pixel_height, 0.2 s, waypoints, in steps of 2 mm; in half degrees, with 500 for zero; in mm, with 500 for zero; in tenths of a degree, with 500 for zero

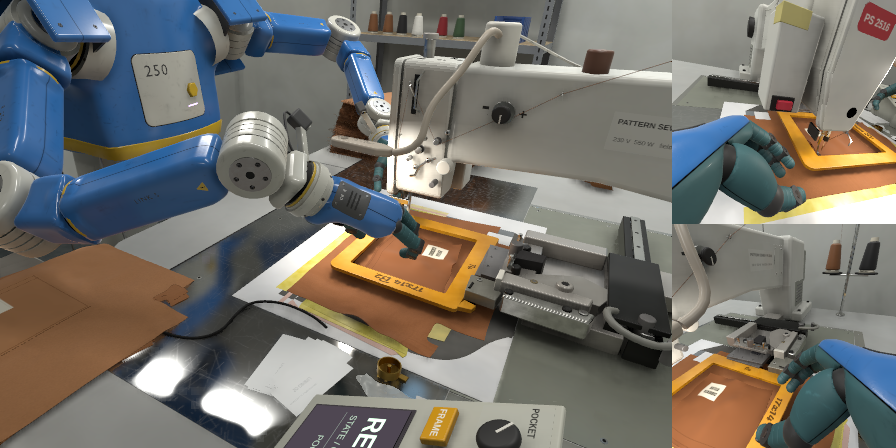R 73 281 532, 29 75 59, 90 0 -44, 53, tips 15 13 124, 21 81 126, 4 81 125. L 120 339 862, -37 58 -72, -89 0 46, 24, tips 15 -27 125, 21 -66 126, 4 -66 126. Base. Camera 1245, 2 44 90, 100 -3 0

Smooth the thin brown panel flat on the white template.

R341232488497504501510t500494500i500505500m500505500 L379176462502502499512t500506500i500494500m500494500 B500500500
